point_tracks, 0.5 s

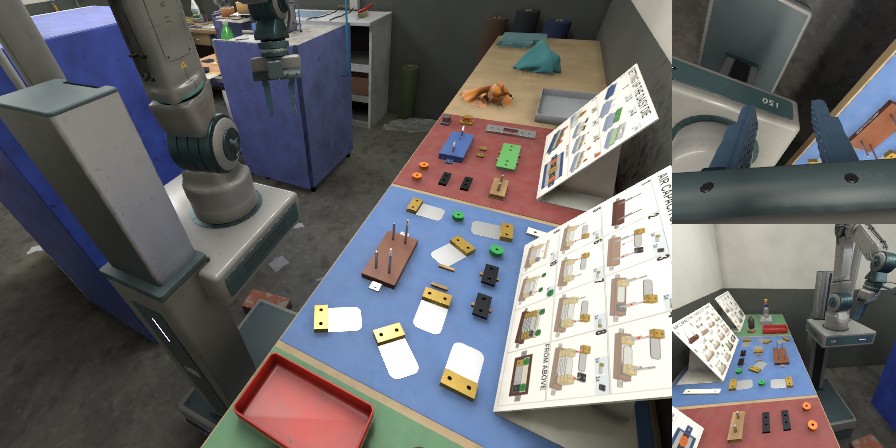R -133 -283 816, 6 86 50, 100 -9 3, 44. Base. Camera 588, -5 -75 -66
0: (274.2, 55.8, 0.756)
1: (269.0, 110.6, 0.815)
2: (294.5, 108.6, 0.817)
base: (0.000, 0.000, 0.000)

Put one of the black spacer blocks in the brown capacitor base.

0: (314.5, 89.8, 0.706)
1: (305.5, 142.8, 0.780)
2: (332.1, 141.9, 0.776)
